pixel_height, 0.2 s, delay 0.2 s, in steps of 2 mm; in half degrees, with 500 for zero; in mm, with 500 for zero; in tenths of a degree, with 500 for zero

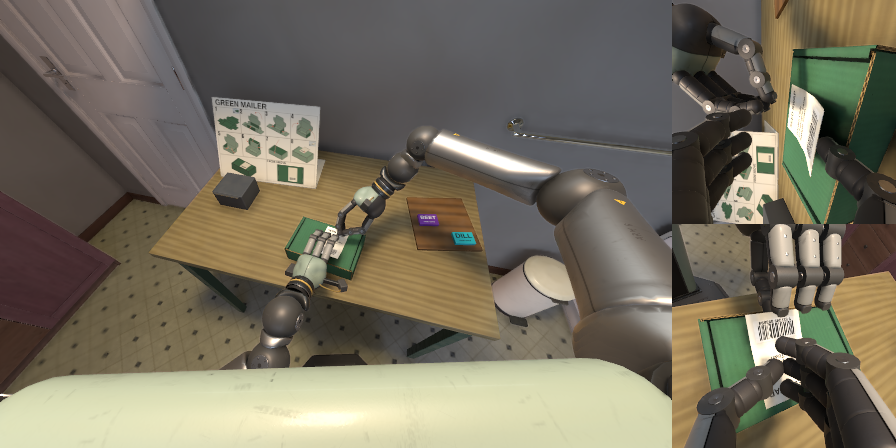R 22 535 376, -64 69 -34, -73 -41 54, 0, tips 0 -9 145, 23 2 146, 0 5 147, -23 2 146. L -28 541 316, 32 37 87, -13 93 -35, 60, tips 0 39 145, 23 -38 147, 0 -38 147, -23 -38 147. Base. Camera 1460, 0 80 59, 100 0 0

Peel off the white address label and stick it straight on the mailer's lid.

R338230455501500500500t500503498i500499500m500496499r500499500 L325247460500500500501t500501500i500500500m500499500r500500500 B500500500
